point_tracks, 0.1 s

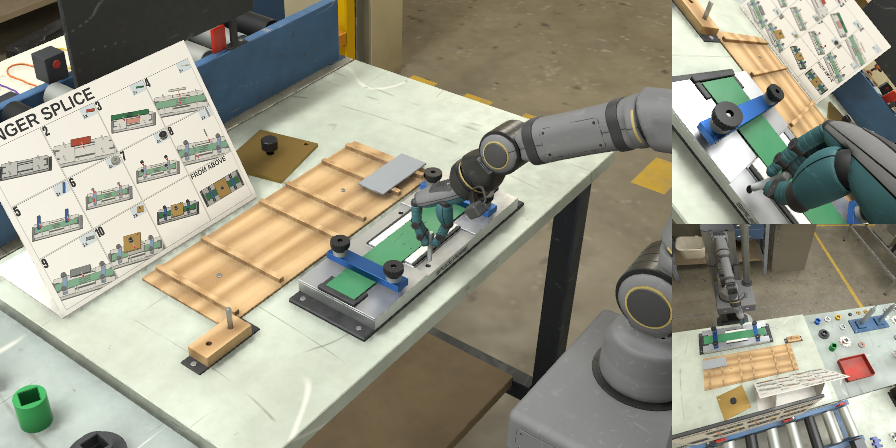R 146 23 1476, 2 81 58, -85 -29 44, 1, tips 13 31 104, 20 46 105, 6 44 105. Base. Camera 953, -2 -81 -58
0: (432.9, 171.6, 1.406)
1: (436.4, 239.8, 1.471)
2: (424.0, 235.6, 1.480)
3: (0.013, 0.031, 0.104)
4: (0.020, 0.046, 0.105)
5: (0.006, 0.044, 0.105)
base: (0.000, 0.000, 0.000)

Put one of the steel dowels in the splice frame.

0: (432.8, 172.3, 1.408)
1: (435.9, 240.2, 1.473)
2: (424.3, 236.3, 1.482)
3: (0.013, 0.032, 0.104)
4: (0.020, 0.044, 0.104)
